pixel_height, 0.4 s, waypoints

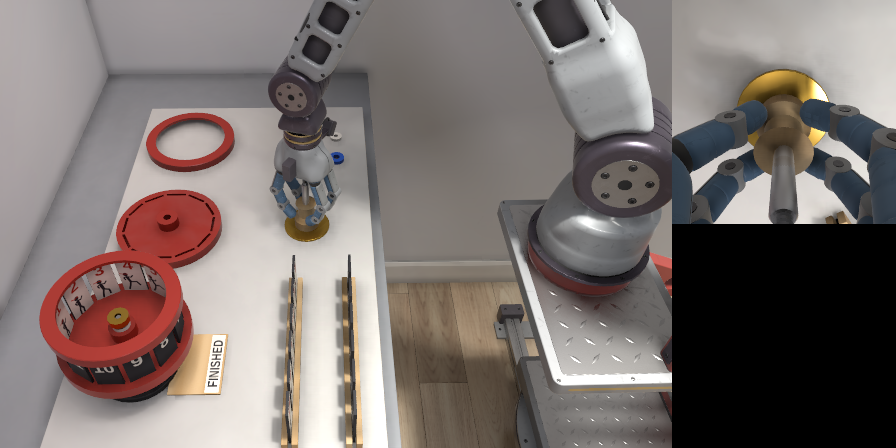R -51 744 761, 0 100 0, 87 0 -49, 20, tips 18 -18 146, 18 18 147, -18 18 147, -18 -18 147. Base. Camera 807, 0 72 70, 100 0 0

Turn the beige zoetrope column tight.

R305207064500500500485t500507500i500492500m500492500r500508500 B500500500
